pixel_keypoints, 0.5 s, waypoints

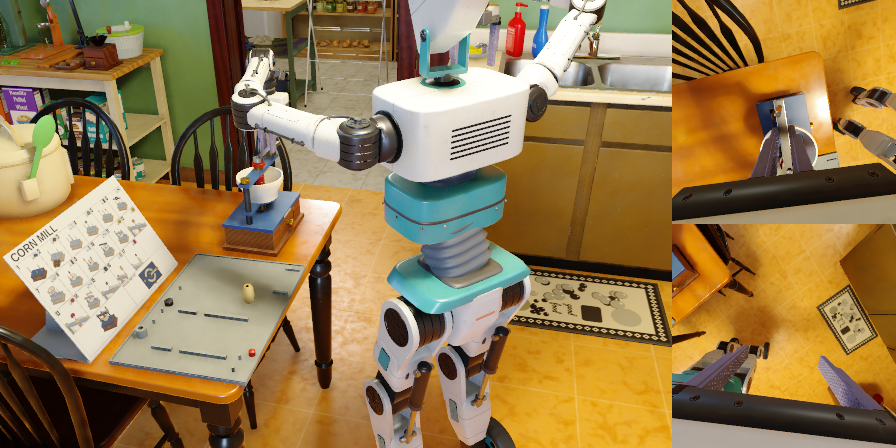R 397 -459 1853, 3 87 49, 86 -27 43, 128. L -199 -224 1881, 2 87 48, 94 15 -31, 17. Base. Camera 1732, -3 -87 -49

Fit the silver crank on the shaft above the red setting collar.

R638200500 L428329501435387503428386500 B500500500
